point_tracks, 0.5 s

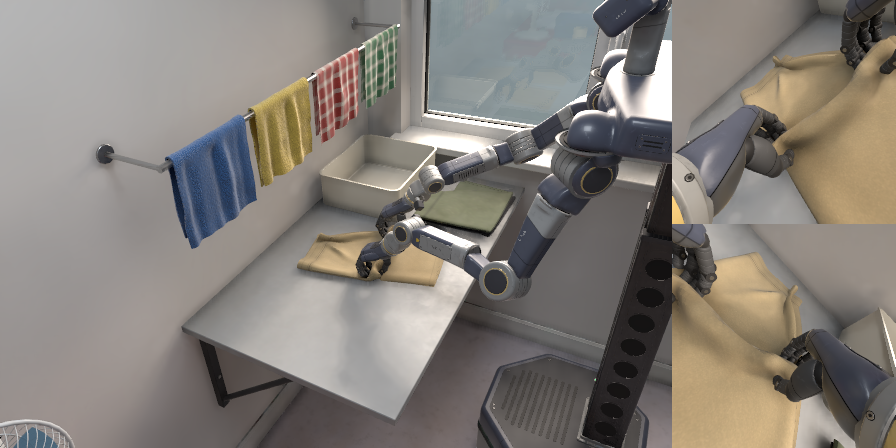R 184 38 1767, 2 86 52, -98 -9 19, 22, tips 15 32 123, 21 68 125, 5 69 125, -13 68 122, -27 70 109. L 123 142 1621, 7 79 61, 85 28 -46, 19, tips 16 -35 122, 21 -67 124, 4 -71 124, -12 -70 122, -28 -72 109. Base. Camera 1808, -7 -83 -56
0: (392.2, 202.6, 1.705)
1: (397.3, 235.1, 1.763)
2: (384.7, 233.9, 1.771)
3: (0.015, 0.032, 0.123)
4: (0.021, 0.068, 0.125)
5: (0.005, 0.069, 0.125)
6: (-0.013, 0.068, 0.122)
7: (-0.027, 0.070, 0.109)
10: (374.6, 239.4, 1.548)
11: (381.5, 272.2, 1.612)
12: (369.9, 268.0, 1.630)
13: (0.016, -0.035, 0.122)
14: (0.021, -0.067, 0.124)
15: (0.004, -0.071, 0.124)
16: (-0.012, -0.070, 0.122)
17: (-0.028, -0.072, 0.109)
base: (0.000, 0.000, 0.000)

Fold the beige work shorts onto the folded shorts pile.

0: (392.4, 203.6, 1.708)
1: (400.5, 236.2, 1.764)
2: (382.5, 234.6, 1.776)
3: (0.015, 0.020, 0.125)
4: (0.021, 0.073, 0.125)
5: (0.004, 0.072, 0.126)
6: (-0.013, 0.070, 0.122)
7: (-0.027, 0.073, 0.109)
10: (374.6, 240.5, 1.550)
11: (380.3, 272.7, 1.616)
12: (371.3, 269.5, 1.630)
13: (0.016, -0.039, 0.121)
14: (0.021, -0.062, 0.124)
15: (0.004, -0.066, 0.125)
16: (-0.012, -0.063, 0.122)
17: (-0.028, -0.064, 0.109)
